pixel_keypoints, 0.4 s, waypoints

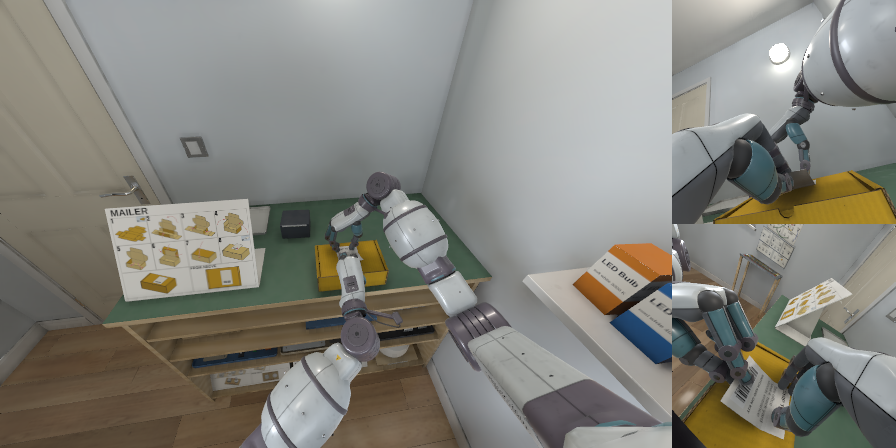R 30 78 794, 0 78 62, -100 3 -4, 30, tips 22 33 154, 30 83 155, 6 83 155. L 47 116 721, 1 -17 98, 29 94 16, 0, tips 22 -46 153, 25 -62 154, 9 -55 79. Base. Camera 1530, 0 -78 -62

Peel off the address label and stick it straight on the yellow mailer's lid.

R508493505516533505499534504t499500500i500500500m500501501 L516572493t500501500i500498500m500500500 B500500500
